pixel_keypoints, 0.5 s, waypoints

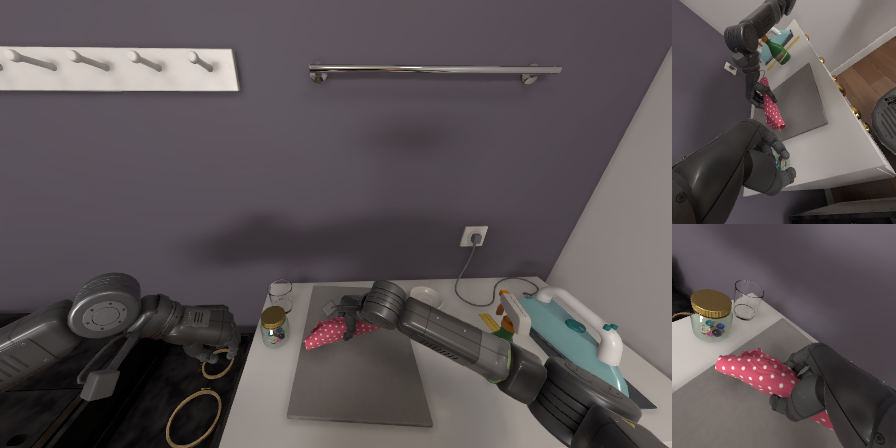R 25 281 598, -17 89 41, -20 -44 87, 27, tips 17 27 125, 21 66 126, 4 72 127, -13 62 122, -28 67 110. L -230 265 451, -5 81 59, -95 13 -27, 5, tips 15 -32 124, 16 -62 126, 6 -44 74, -10 -40 66, -21 -39 59. Base. Camera 822, 0 -90 -44

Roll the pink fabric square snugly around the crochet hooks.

R519594484510656488506637478t500503500i500498500m500500500r500499500l500500500 L368645500377698498394691502t500501501i499500499m500500500r500500500l500500500 B500500500
